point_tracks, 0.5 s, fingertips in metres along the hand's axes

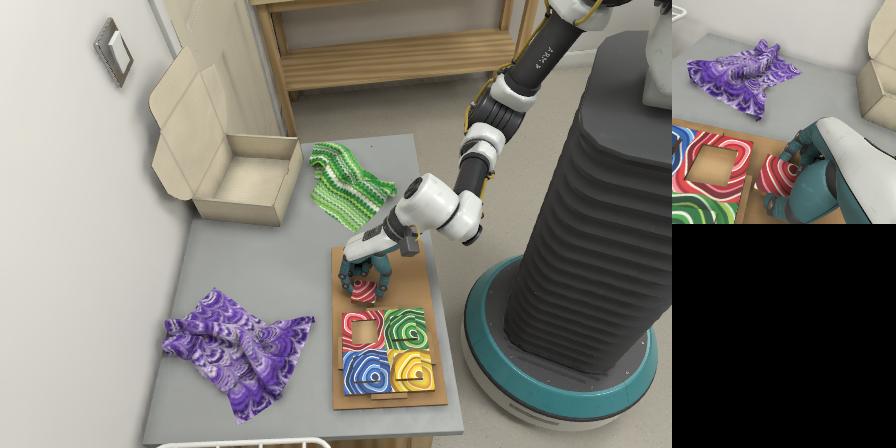R 53 122 879, 3 84 54, -97 -11 22, 25, tips 15 19 124, 16 72 125, 6 44 69, -10 40 61, -21 40 55. Base. Camera 1602, -11 -61 -78
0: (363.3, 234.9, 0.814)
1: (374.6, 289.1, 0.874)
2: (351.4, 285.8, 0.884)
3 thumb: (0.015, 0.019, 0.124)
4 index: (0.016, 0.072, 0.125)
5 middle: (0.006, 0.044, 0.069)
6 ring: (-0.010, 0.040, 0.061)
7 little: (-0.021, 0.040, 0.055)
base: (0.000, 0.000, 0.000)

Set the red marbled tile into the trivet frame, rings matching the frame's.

0: (359.5, 246.0, 0.749)
1: (369.3, 300.8, 0.815)
2: (352.5, 300.4, 0.818)
3 thumb: (0.017, 0.043, 0.118)
4 index: (0.019, 0.050, 0.119)
5 middle: (0.007, 0.044, 0.063)
6 ring: (-0.010, 0.041, 0.057)
7 little: (-0.021, 0.041, 0.051)
